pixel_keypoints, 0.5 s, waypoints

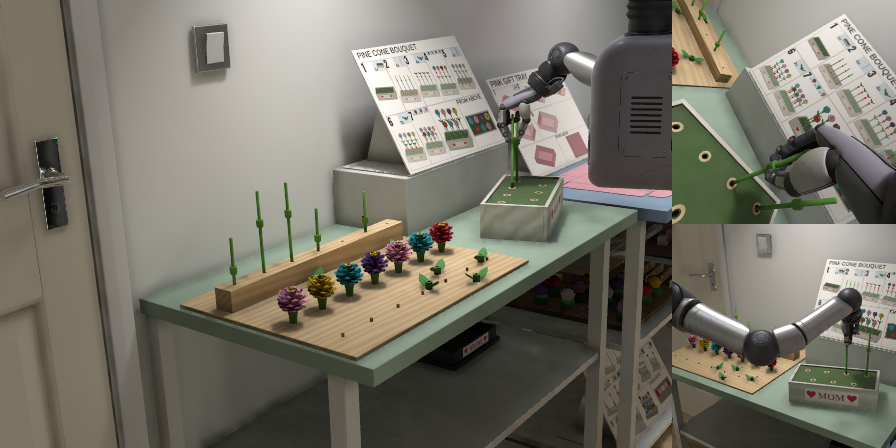R 395 -196 1943, -1 96 28, -94 -11 34, 6, tips 13 28 104, 20 48 106, 6 45 105, -8 35 50. Base. Camera 1311, -5 -96 -27

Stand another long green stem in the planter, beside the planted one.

R678299502679380503670379502t502506499i499494498m500500499r500500501 B500500500
